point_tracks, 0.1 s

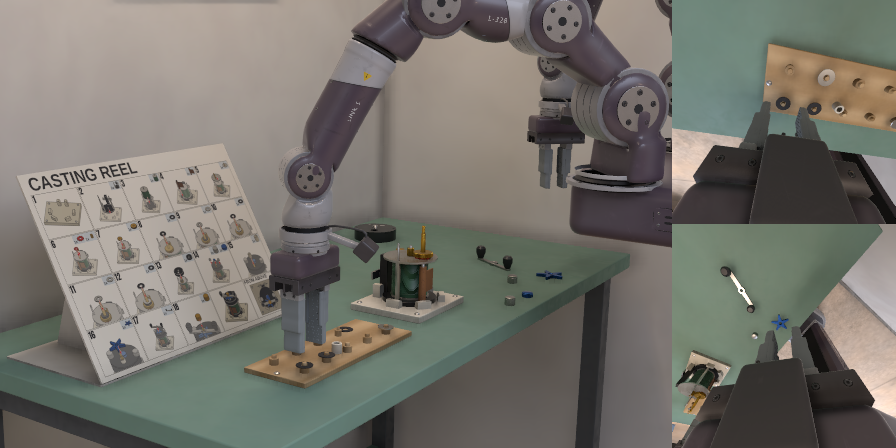R 409 -81 1952, -1 98 20, 98 -3 19, 23. L -41 153 1393, -1 98 21, 57 -17 81, 38. Base. Camera 1348, 1 -98 -21
0: (555.9, 116.4, 1.928)
1: (541.9, 180.4, 1.948)
2: (563.4, 179.9, 1.956)
10: (304.4, 250.0, 1.368)
11: (316.8, 331.6, 1.416)
12: (291.2, 342.6, 1.369)
base: (0.000, 0.000, 0.000)

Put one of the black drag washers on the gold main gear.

0: (555.9, 116.3, 1.928)
1: (541.9, 180.4, 1.949)
2: (563.3, 179.9, 1.957)
10: (303.8, 257.4, 1.370)
11: (315.9, 338.7, 1.418)
12: (290.4, 349.9, 1.371)
